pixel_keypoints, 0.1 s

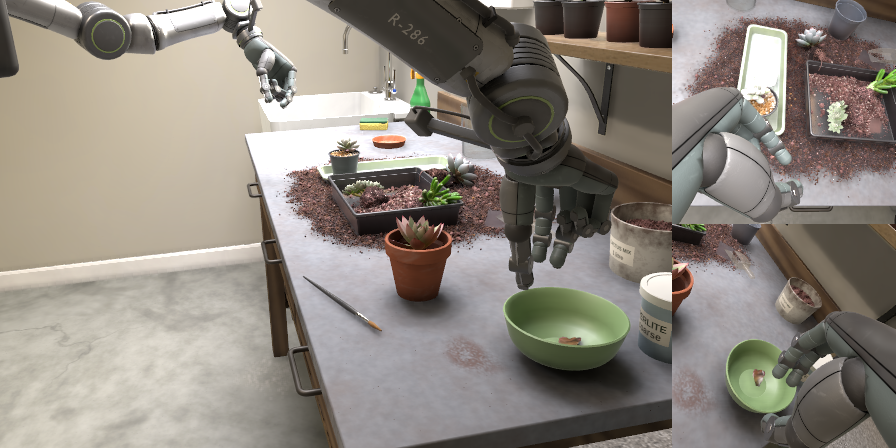R 218 41 658, 9 90 42, 65 -37 66, 41, tips 18 26 148, 28 84 149, 7 85 149, -12 48 78, -25 46 71. L -140 -292 1422, -1 91 -41, -84 -23 -50, 9, tips 18 -37 147, 19 -75 149, 8 -52 88, -12 -48 78, -25 -47 71. Camera 451, -4 -93 -36

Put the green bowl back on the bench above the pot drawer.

done
